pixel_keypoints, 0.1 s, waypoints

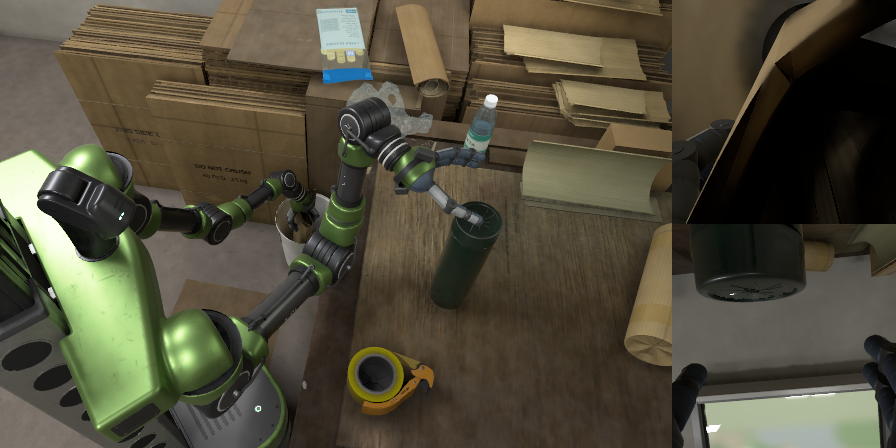R 251 -66 905, 94 29 15, 16 -81 57, 123, tips 0 -71 145, 12 70 147, -12 70 147. L -125 4 1862, -4 72 69, 96 -16 23, 37, tips 0 28 145, 12 -25 146, -12 -26 146. Camera 1781, 2 -58 -82

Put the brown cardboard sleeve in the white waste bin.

R576414500637494498636401501t500500500i500500500m500500500 L466465502471499501460502503t500496499i500503499m500504499
